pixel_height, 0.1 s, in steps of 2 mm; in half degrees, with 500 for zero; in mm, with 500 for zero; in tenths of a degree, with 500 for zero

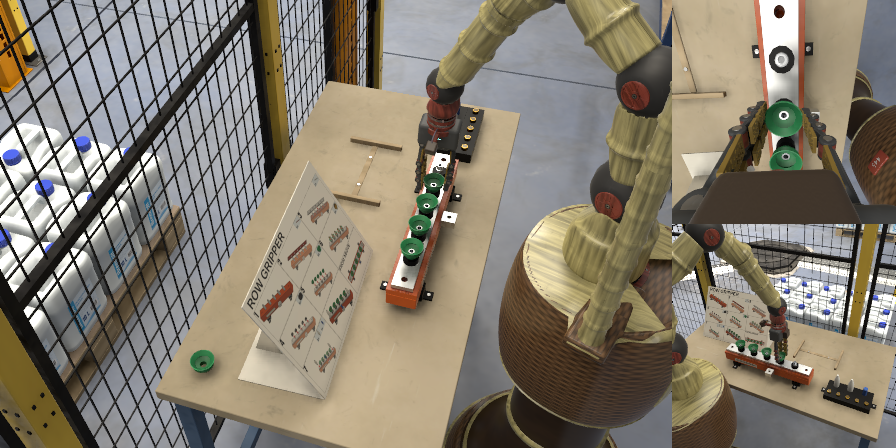R 210 1181 1274, -1 100 1, 95 1 -31, 47. Base. Camera 2136, -2 72 69, 100 2 0

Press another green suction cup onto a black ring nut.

R433182474500500500490 B500500500
